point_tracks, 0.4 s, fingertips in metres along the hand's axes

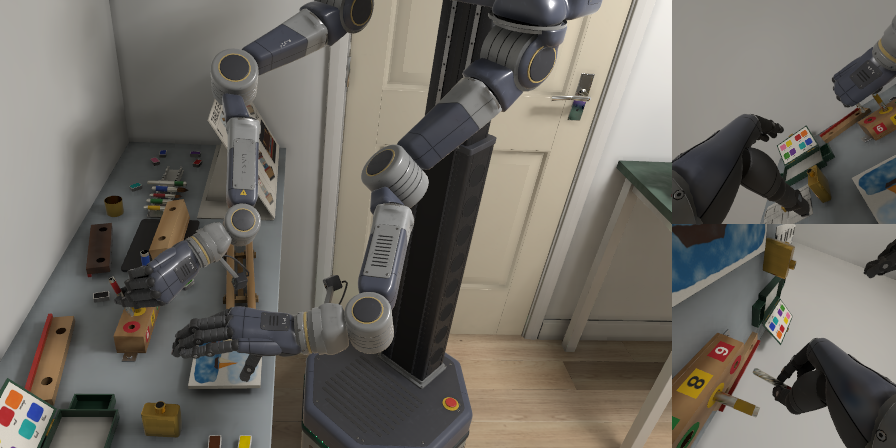R -369 124 997, -96 24 16, -1 53 -85, 0, tips 16 36 124, 16 56 125, 6 45 62, -10 43 55, -22 41 51. L -179 196 849, -70 62 36, 72 56 42, 96, tips 15 12 123, 21 -106 124, 4 -106 125, -13 -107 122, -28 -104 102. Base. Camera 788, 7 -84 -54
0: (185.9, 279.0, 0.978)
1: (124.6, 290.9, 1.006)
2: (120.8, 298.2, 0.989)
3 thumb: (0.016, 0.036, 0.124)
4 index: (0.016, 0.056, 0.125)
5 middle: (0.006, 0.045, 0.062)
6 ring: (-0.010, 0.043, 0.055)
7 little: (-0.022, 0.041, 0.051)
10: (267.2, 309.7, 0.805)
11: (244.8, 373.3, 0.873)
12: (181.7, 337.0, 0.824)
13 thumb: (0.015, 0.012, 0.123)
14 index: (0.021, -0.106, 0.124)
15 middle: (0.004, -0.106, 0.125)
16 ring: (-0.013, -0.107, 0.122)
17 little: (-0.028, -0.104, 0.102)
base: (0.000, 0.000, 0.000)

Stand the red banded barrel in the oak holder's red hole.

0: (184.5, 285.5, 0.986)
1: (123.7, 297.8, 1.014)
2: (120.1, 305.1, 0.997)
3 thumb: (0.017, 0.048, 0.120)
4 index: (0.018, 0.045, 0.121)
6 ring: (-0.011, 0.044, 0.055)
7 little: (-0.021, 0.041, 0.051)
10: (267.2, 309.4, 0.805)
11: (244.9, 373.1, 0.873)
12: (181.7, 336.7, 0.824)
